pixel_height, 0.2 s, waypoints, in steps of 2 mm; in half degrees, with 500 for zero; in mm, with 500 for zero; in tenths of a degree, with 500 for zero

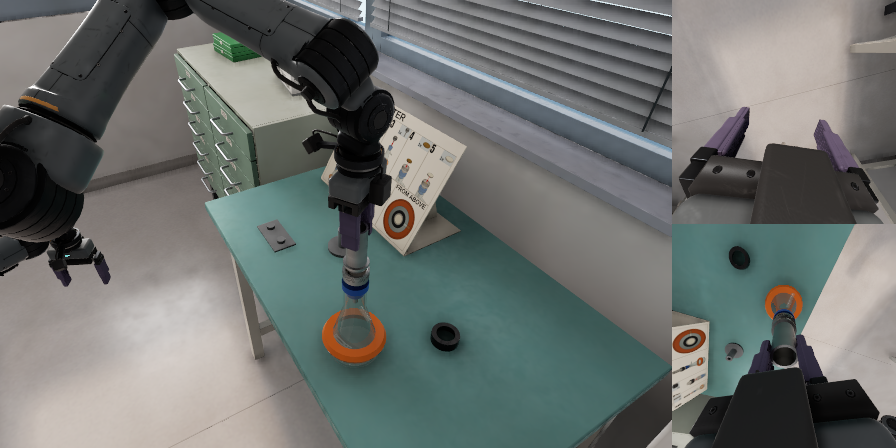R 30 442 535, 0 100 0, -49 0 -87, 35. L -682 839 831, 0 100 0, 100 0 7, 94. Base. Camera 1478, -1 62 78, 100 1 0

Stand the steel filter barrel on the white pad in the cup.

R356236514500500500465 L085278319 B500500500
